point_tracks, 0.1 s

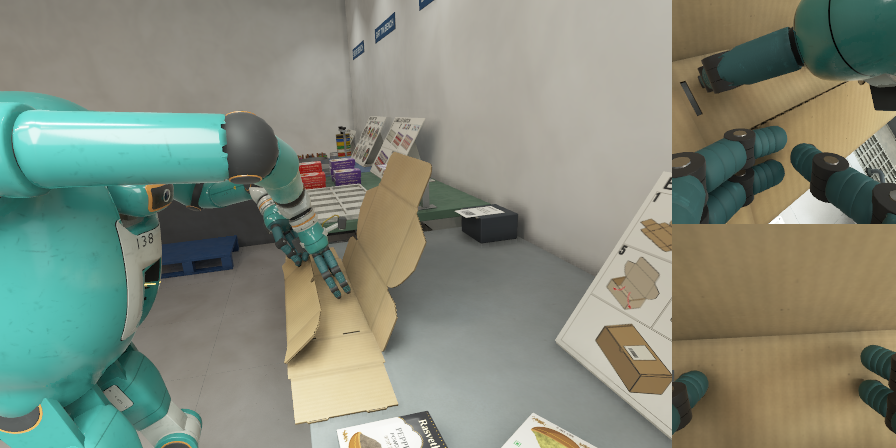R 3 128 869, 46 85 27, 14 23 -96, 93, tips 0 -56 145, 12 54 147, -12 54 147. L -88 82 903, 49 80 -36, -45 -12 -88, 2, tips 0 13 145, 12 -7 145, -12 -7 145. Base. Camera 1197, -9 -95 -29
0: (311.6, 234.9, 0.837)
1: (333.2, 270.1, 0.923)
2: (340.1, 288.7, 0.815)
3: (0.000, -0.056, 0.145)
4: (0.012, 0.054, 0.147)
5: (-0.012, 0.054, 0.147)
10: (276.3, 217.4, 0.946)
11: (295.4, 257.2, 0.894)
12: (300.4, 257.5, 0.913)
13: (0.000, 0.013, 0.145)
14: (0.012, -0.007, 0.145)
15: (-0.012, -0.007, 0.145)
base: (0.000, 0.000, 0.000)

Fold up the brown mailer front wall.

0: (311.9, 239.6, 0.839)
1: (332.9, 274.2, 0.927)
2: (339.9, 293.7, 0.817)
3: (0.000, -0.058, 0.145)
4: (0.012, 0.054, 0.146)
5: (-0.012, 0.051, 0.148)
10: (276.4, 218.5, 0.949)
11: (294.4, 257.8, 0.890)
12: (301.4, 258.4, 0.917)
14: (0.012, -0.017, 0.148)
15: (-0.012, -0.013, 0.147)
